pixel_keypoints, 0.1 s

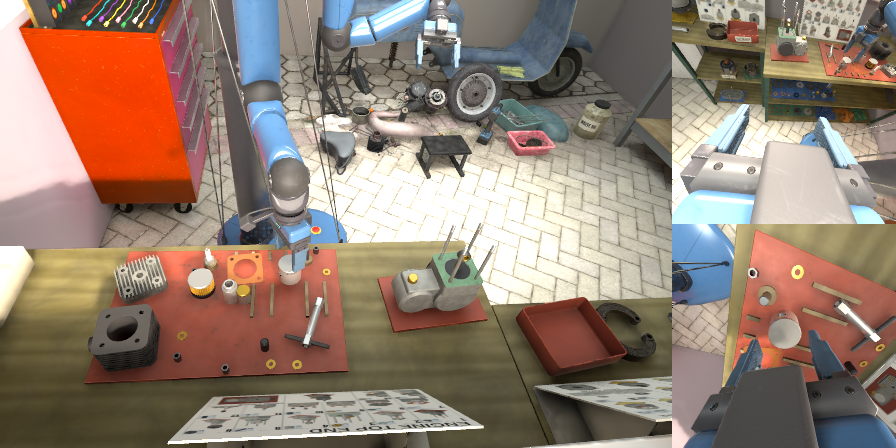R -105 67 904, -8 68 72, 56 63 -53, 68. L 288 -454 1145, -8 98 -18, -100 -8 -3, 94. Base. Camera 803, 8 -68 -72

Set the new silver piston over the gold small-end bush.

R453489503444525503463563502 L600206500
